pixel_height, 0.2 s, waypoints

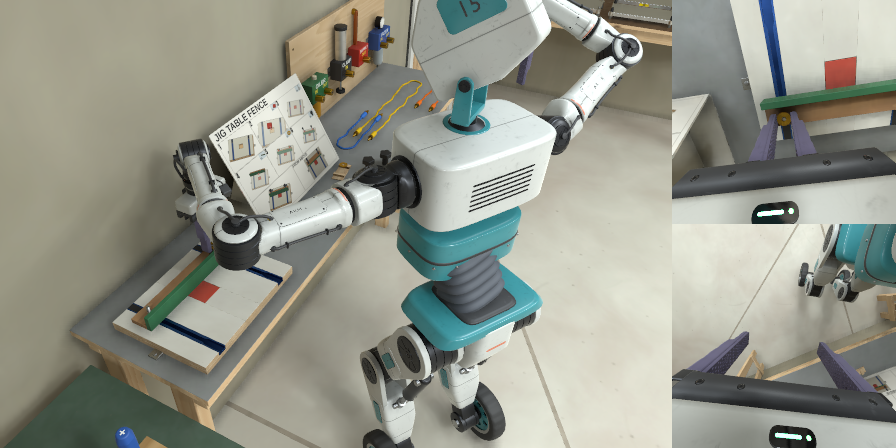R 464 672 1431, 0 100 -1, -88 0 -48, 128. L -314 904 1027, 0 100 0, -47 0 -88, 25. Base. Camera 965, 0 63 77, 100 0 0

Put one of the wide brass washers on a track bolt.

R501084292501500500500 L210244056500499500476 B500500500
